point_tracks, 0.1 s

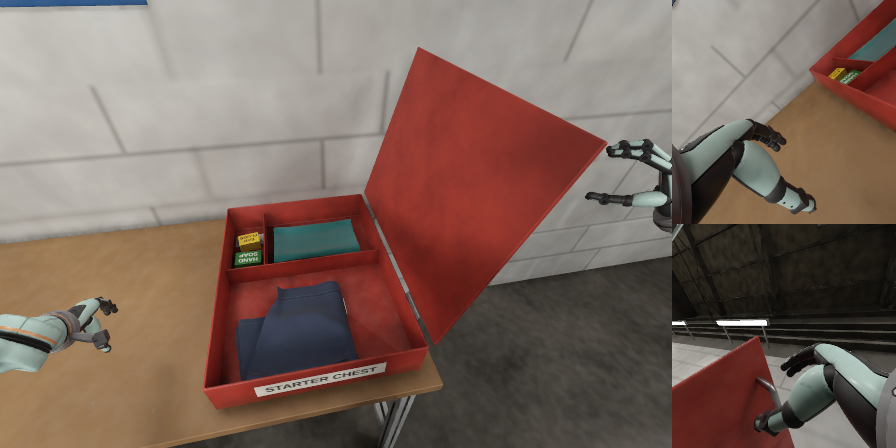R 424 -77 474, -90 -21 39, -7 -80 -60, 63, tips 13 1 104, 17 77 105, 4 77 105. L -464 212 616, 0 66 75, 35 70 -62, 71, tips 12 3 105, 18 -81 105, 3 -81 105. Base. Head -11 40. Camera 1573, 0 -76 -65
0: (709.4, 187.0, 0.428)
1: (592.6, 196.7, 0.499)
2: (617.4, 149.2, 0.450)
3: (0.013, 0.001, 0.104)
4: (0.017, 0.077, 0.105)
5: (0.004, 0.077, 0.105)
10: (68.8, 299.0, 0.526)
11: (105.0, 348.2, 0.587)
12: (110.1, 307.4, 0.644)
13: (0.012, 0.003, 0.105)
14: (0.018, -0.081, 0.105)
15: (0.003, -0.081, 0.105)
base: (0.000, 0.000, 0.000)
head: (-0.199, 0.701)

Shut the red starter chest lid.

0: (685.4, 169.1, 0.451)
1: (577.4, 176.8, 0.517)
2: (604.1, 129.0, 0.466)
10: (68.7, 299.0, 0.526)
11: (105.0, 348.0, 0.588)
12: (110.2, 307.4, 0.644)
13: (0.012, 0.002, 0.105)
15: (0.003, -0.080, 0.105)
